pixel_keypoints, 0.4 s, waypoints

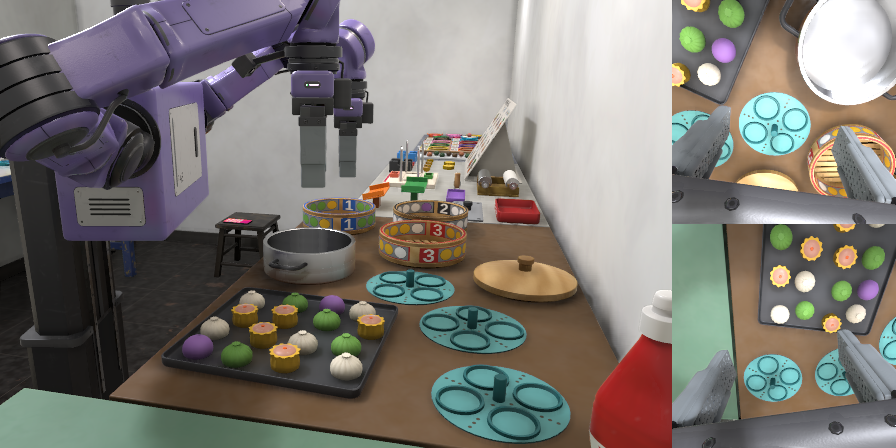R -28 -70 715, 0 96 27, -1 -27 96, 94. L 20 -108 1028, 0 96 27, -1 -27 96, 94. Base. Camera 1303, 0 -96 -27

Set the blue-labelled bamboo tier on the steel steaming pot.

R477274500 L515331568511418545519428588 B500500500
